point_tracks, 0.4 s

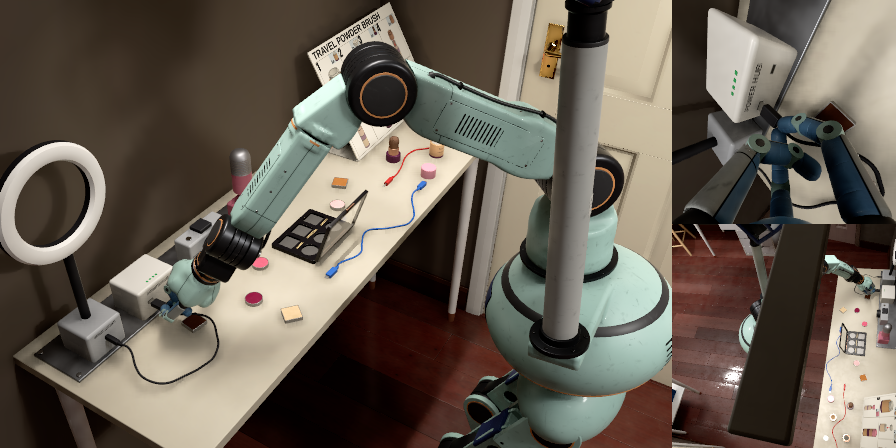R -311 157 1303, -58 51 64, 62 78 -6, 13, tips 0 28 102, 7 -3 141, -7 -3 141. Base. Camera 1084, 0 -80 -60
0: (197.3, 277.8, 1.226)
1: (163.1, 300.3, 1.304)
2: (173.7, 314.1, 1.302)
3: (0.000, 0.028, 0.102)
4: (0.007, -0.003, 0.141)
5: (-0.007, -0.003, 0.141)
base: (0.000, 0.000, 0.000)

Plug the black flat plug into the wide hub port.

0: (193.6, 275.3, 1.229)
1: (159.0, 296.9, 1.307)
2: (170.8, 312.4, 1.305)
4: (-0.009, -0.005, 0.130)
5: (0.009, -0.005, 0.131)
